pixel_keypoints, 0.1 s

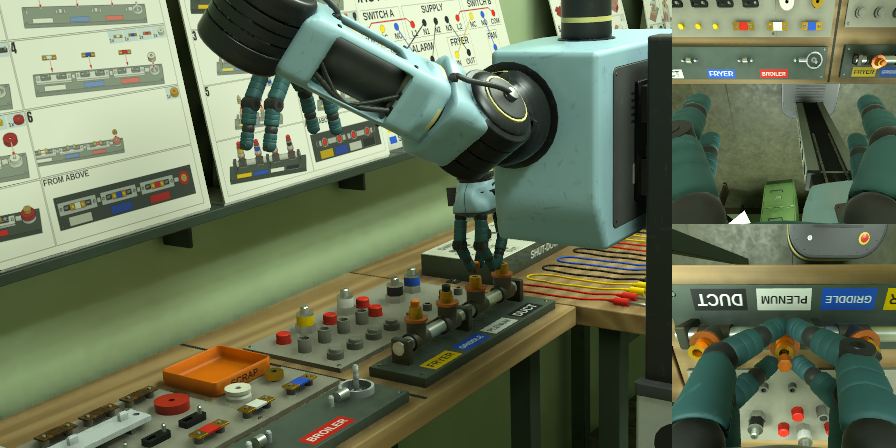R 239 60 1802, 13 98 17, -59 21 -78, 0, tips 19 -4 131, 19 9 130, -19 13 131, -19 -12 131. L -55 -116 1415, 6 97 23, 60 -21 77, 112, tips 19 66 131, 19 -66 131, -19 -66 131, -19 66 131. Base. Camera 597, -5 -97 -23

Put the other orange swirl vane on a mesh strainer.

R638447500t500502499i500497498m500494498r500506498 L449219500 B500500500
